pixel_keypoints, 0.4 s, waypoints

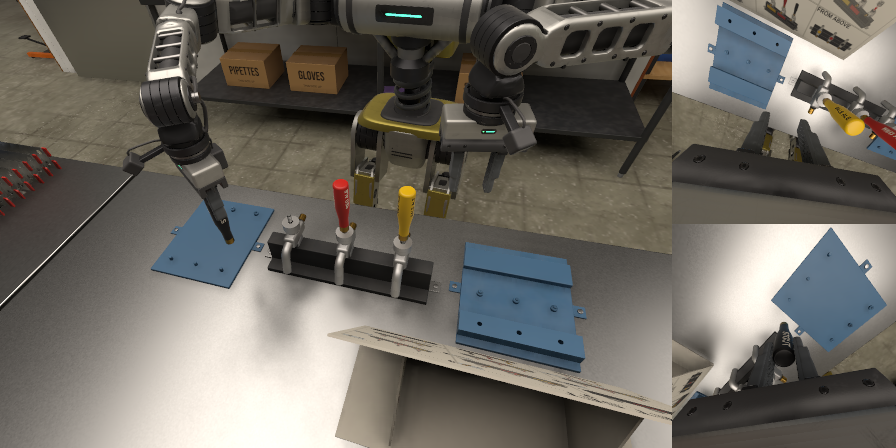R -219 -30 672, 8 68 73, -61 -54 57, 26. L 207 -64 568, 8 68 73, -99 -4 14, 40. Base. Camera 1498, -8 -68 -73

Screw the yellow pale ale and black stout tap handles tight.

R395340436418436456412428435 L592309463 B500500500
